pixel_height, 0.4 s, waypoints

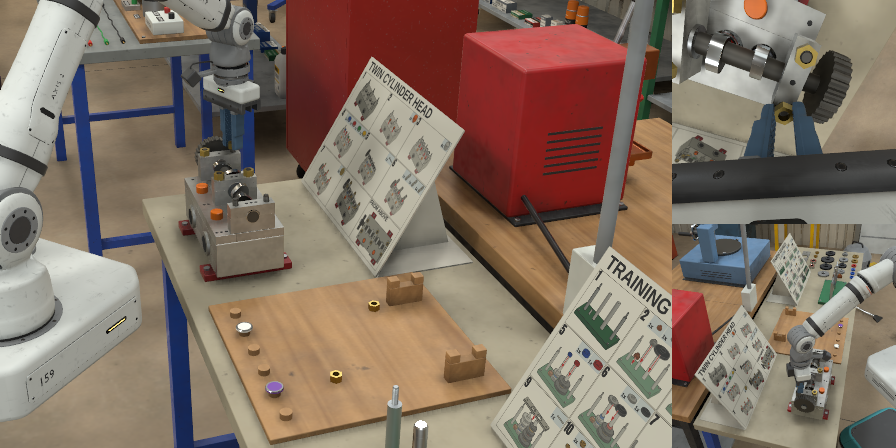R -179 717 1726, 0 100 0, -71 0 70, 16. Base. Camera 871, 1 46 89, 100 -2 0

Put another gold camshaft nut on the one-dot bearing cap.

R232142150500512500484 B500500500
